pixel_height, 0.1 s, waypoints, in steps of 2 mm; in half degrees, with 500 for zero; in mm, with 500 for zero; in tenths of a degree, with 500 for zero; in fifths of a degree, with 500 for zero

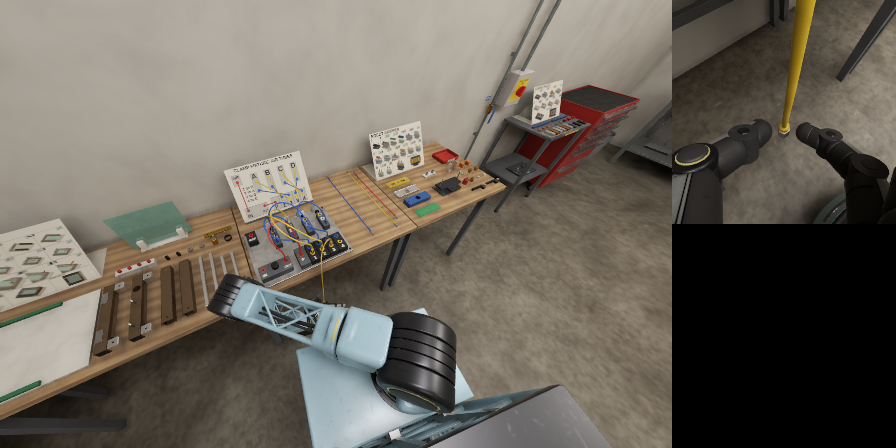R -74 1267 518, 23 70 67, 95 -2 -31, 24, tips 0 -24 176, 30 125 157, 0 22 178, -30 125 157. Base. Head -17 49. Camera 1836, 0 75 66, 100 0 0

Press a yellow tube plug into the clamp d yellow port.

R323301281500500500499r500500500 B500500500 E501500
